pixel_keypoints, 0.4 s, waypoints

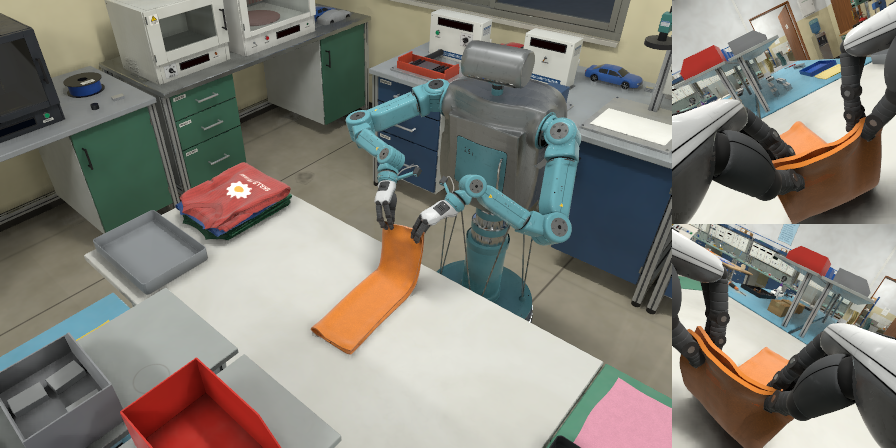R 166 4 1717, 16 97 18, -51 24 -83, 0, tips 15 37 126, 22 50 125, 4 50 125. L 241 37 1670, -42 72 55, 66 -18 73, 1, tips 14 -34 126, 22 -51 125, 3 -50 127. Base. Camera 1204, -4 -80 -60

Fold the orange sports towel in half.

R547445499554500500551503500t504536482i496478488m501490494 L599474500580517498577518502t504465484i497520490m503513493 B598512500
